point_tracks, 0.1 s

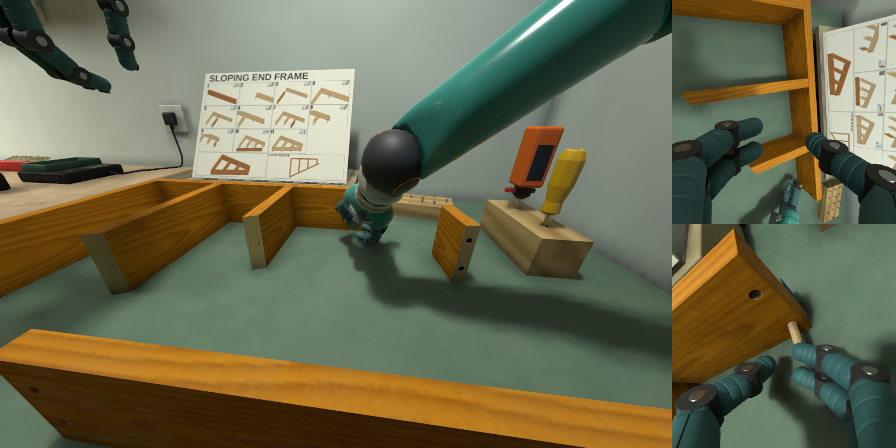R 45 5 481, -9 32 94, 81 57 -12, 13, tips 0 -15 146, 12 15 146, -12 14 146. L -275 -190 269, -1 55 84, 29 -80 53, 36, tips 0 27 145, 12 -26 147, -12 -26 147. Base. Head 0 25. Camera 235, 0 -91 -42
0: (368.7, 202.3, 0.368)
1: (349.6, 220.9, 0.483)
2: (362.2, 229.6, 0.479)
3: (0.000, -0.015, 0.146)
4: (0.012, 0.015, 0.146)
5: (-0.012, 0.014, 0.146)
10: (-29.3, -116.6, 0.168)
11: (124.0, 55.4, 0.284)
12: (85.4, 75.4, 0.254)
13: (0.000, 0.027, 0.145)
14: (0.012, -0.026, 0.147)
15: (-0.012, -0.026, 0.147)
base: (0.000, 0.000, 0.000)
head: (0.000, 0.435)

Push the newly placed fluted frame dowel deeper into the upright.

0: (369.1, 198.5, 0.382)
1: (350.6, 217.0, 0.497)
2: (362.7, 225.3, 0.494)
4: (0.012, 0.014, 0.147)
10: (-25.7, -113.3, 0.170)
11: (125.0, 56.5, 0.285)
12: (87.0, 76.2, 0.256)
13: (0.000, 0.026, 0.145)
14: (0.012, -0.027, 0.146)
15: (-0.012, -0.026, 0.146)
